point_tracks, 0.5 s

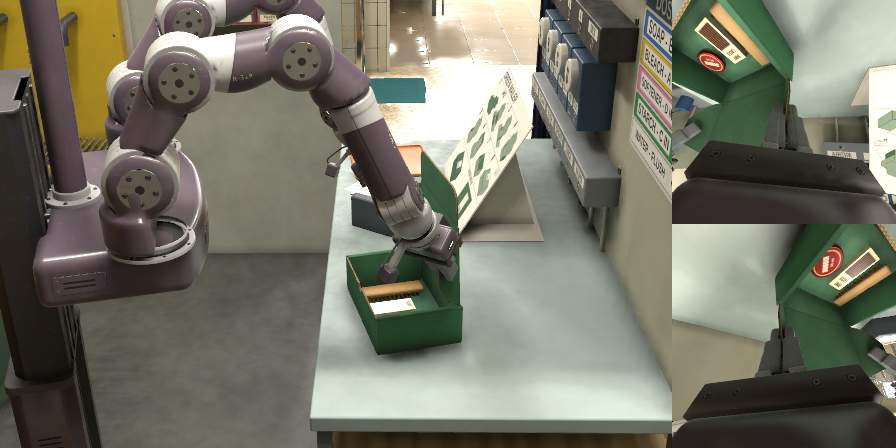R 186 76 1512, 41 50 76, -79 -22 58, 6. L 132 -37 1747, 56 82 10, 48 -42 77, 6. Base. Camera 909, -3 -90 -44
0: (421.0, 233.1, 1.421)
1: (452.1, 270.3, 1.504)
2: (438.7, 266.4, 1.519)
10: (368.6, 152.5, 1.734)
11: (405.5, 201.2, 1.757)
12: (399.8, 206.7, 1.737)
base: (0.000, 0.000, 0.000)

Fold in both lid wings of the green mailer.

0: (390.2, 234.5, 1.453)
1: (435.9, 270.2, 1.517)
2: (428.7, 266.2, 1.533)
10: (352.3, 168.4, 1.703)
11: (396.0, 208.4, 1.742)
12: (395.1, 213.3, 1.724)
